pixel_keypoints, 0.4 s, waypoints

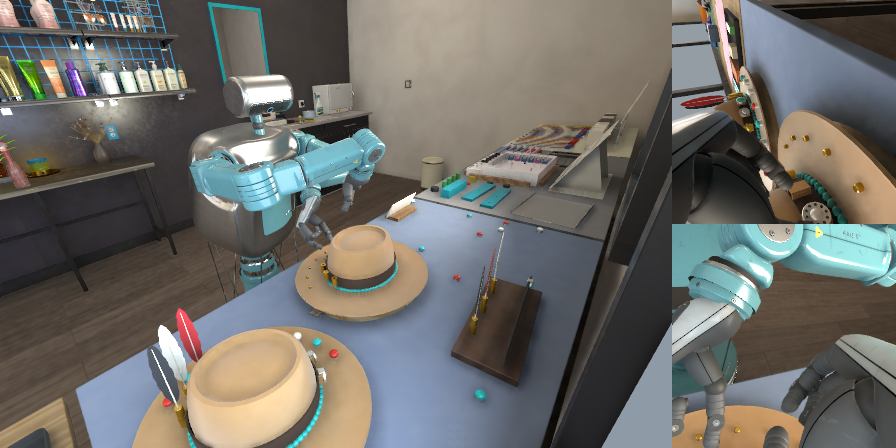R 22 -32 890, -22 95 23, 3 -23 97, 7, tips 18 31 106, 18 63 108, 6 43 74. L -35 52 893, 65 75 -16, 63 -40 66, 19, tips 15 -23 124, 16 -71 125, 7 -44 74. Base. Camera 1320, -6 -90 -44

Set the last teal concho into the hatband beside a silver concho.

R516422500506484505506481495t500500500i500499500m500500500 L461477501489519498483525504t500501500i499499500m500500500 B500500500
